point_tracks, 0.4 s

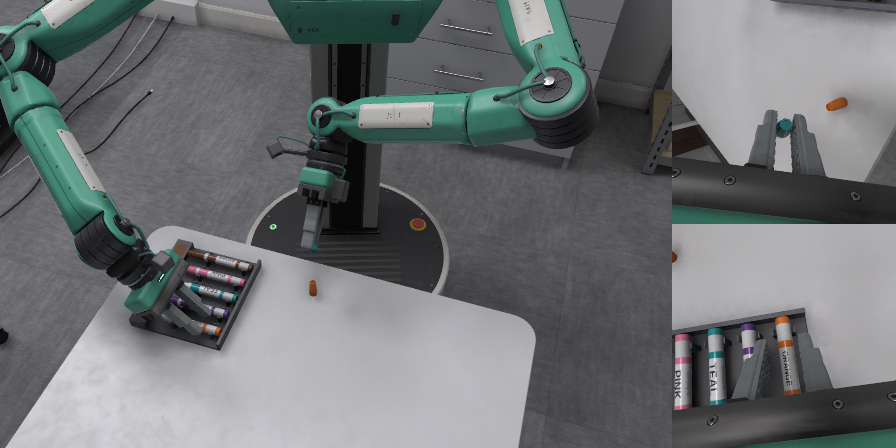R -233 162 1178, 61 65 44, -30 71 -64, 27. L -44 30 1182, -19 98 2, 23 2 97, 14. Base. Camera 1026, 0 -67 -74
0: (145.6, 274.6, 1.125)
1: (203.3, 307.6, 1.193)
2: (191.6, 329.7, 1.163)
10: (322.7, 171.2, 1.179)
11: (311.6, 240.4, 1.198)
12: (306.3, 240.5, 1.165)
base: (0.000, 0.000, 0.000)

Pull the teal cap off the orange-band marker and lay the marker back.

0: (158.4, 245.4, 1.147)
1: (214.4, 279.3, 1.215)
2: (203.2, 300.3, 1.186)
10: (322.8, 171.2, 1.179)
11: (310.7, 240.4, 1.192)
12: (307.5, 240.5, 1.172)
